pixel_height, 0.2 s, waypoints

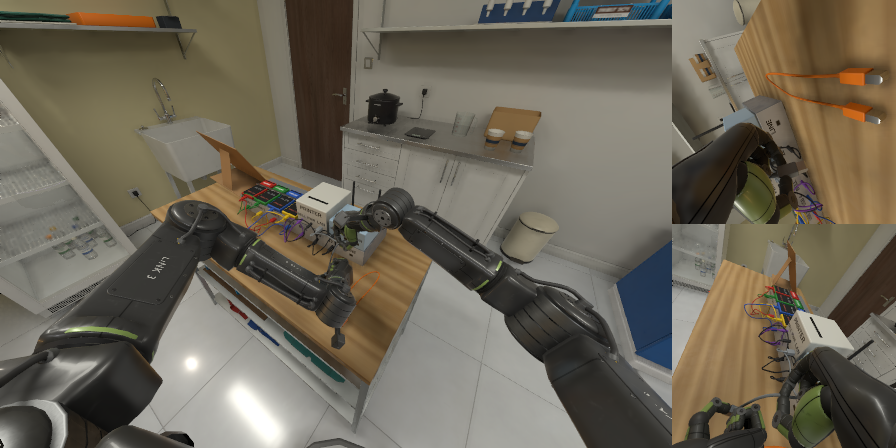R 12 434 440, -20 98 -2, -44 -7 89, 0, tips 18 38 106, 20 47 107, 7 46 63, -10 44 56, -22 42 51. L -33 529 418, -60 45 67, -80 -27 -54, 4, tips 18 -33 107, 19 -58 109, 6 -45 64, -10 -41 57, -22 -41 52. Base. Head 16 39. Camera 628, 0 63 77, 100 0 0

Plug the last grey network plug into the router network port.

R340244194500499500509t499490499i497522501m500496509r500496507l501497506 L324272099500500500497t502479487i505521486m500500498r500499499l500500500 B500500500
